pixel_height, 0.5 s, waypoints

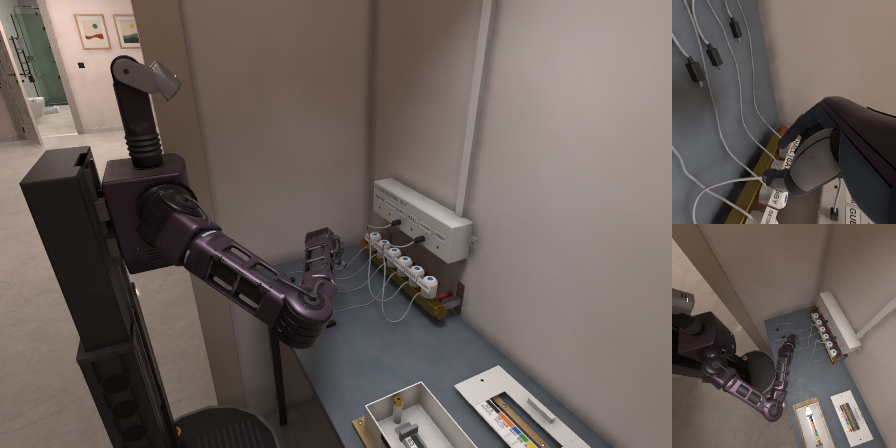R 9 582 940, 59 75 31, -46 0 89, 14, tips 12 20 104, 13 58 105, 6 36 62, -8 34 55, -18 32 50. Base. Camera 746, -1 44 90, 100 2 0

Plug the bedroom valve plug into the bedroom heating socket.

R326312047499502503499t500500500i500499500m500500500r500499501l500500500 B500500500
